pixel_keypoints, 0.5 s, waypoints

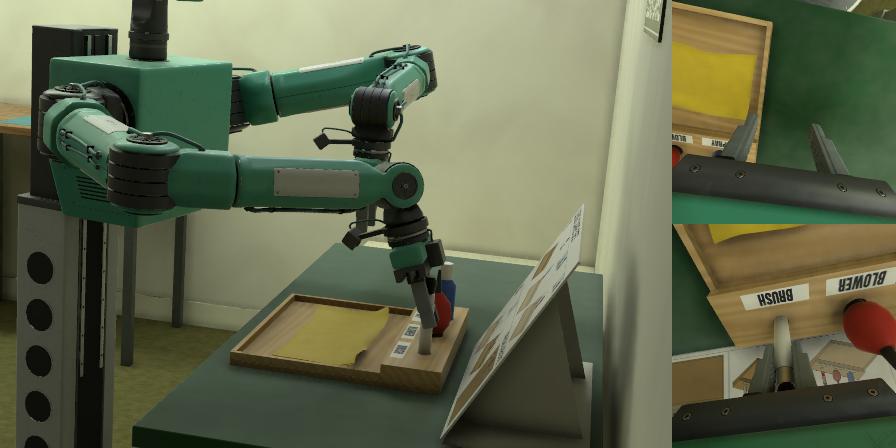R 142 142 1700, 26 96 13, 23 -19 96, 18. L 54 -2 2027, -7 98 20, 23 -18 96, 60. Base. Camera 580, 7 -98 -21

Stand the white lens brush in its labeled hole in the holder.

R571536501589653503593644500 B500500500
